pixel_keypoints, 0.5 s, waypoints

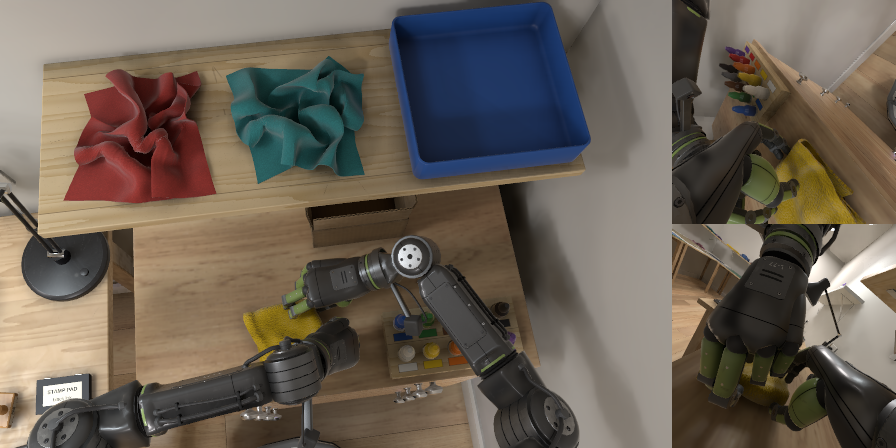R -48 145 1011, -43 40 81, -88 2 -48, 36, tips 15 21 124, 24 72 125, 6 73 125, -10 40 66, -21 39 60. L -26 208 990, -35 3 94, -93 10 -35, 37, tips 15 -21 124, 23 -72 125, 7 -73 125, -10 -40 66, -22 -39 60. Base. Camera 1044, 1 -32 -95

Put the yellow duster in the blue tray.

R500580468486612471458616475t500500500i500500500m500500501r500500499l500500500 L507704464465690469497680469t500500500i500500500m500500500r500500500l501500500 B500500500
